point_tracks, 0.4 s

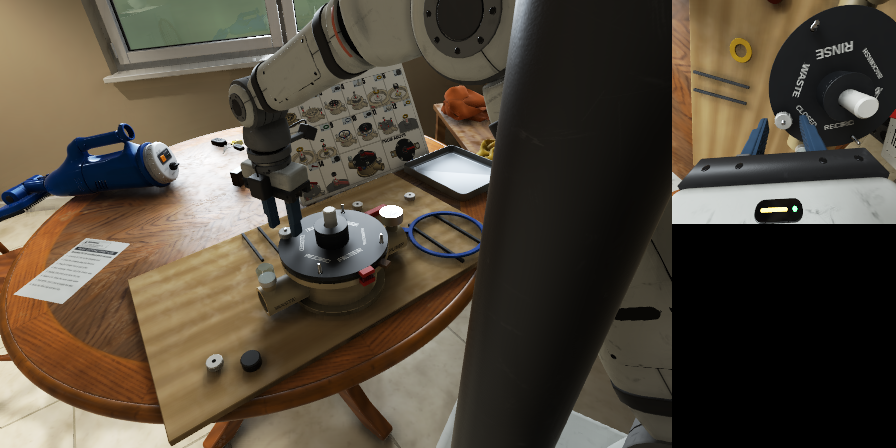R -92 1 696, 9 82 57, 80 28 -53, 44. Base. Camera 529, -10 -81 -57
0: (271.2, 162.9, 0.628)
1: (271.0, 218.7, 0.713)
2: (297.1, 228.6, 0.679)
base: (0.000, 0.000, 0.000)

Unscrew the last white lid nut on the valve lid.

0: (272.8, 170.0, 0.635)
1: (272.4, 224.3, 0.720)
2: (298.3, 234.4, 0.687)
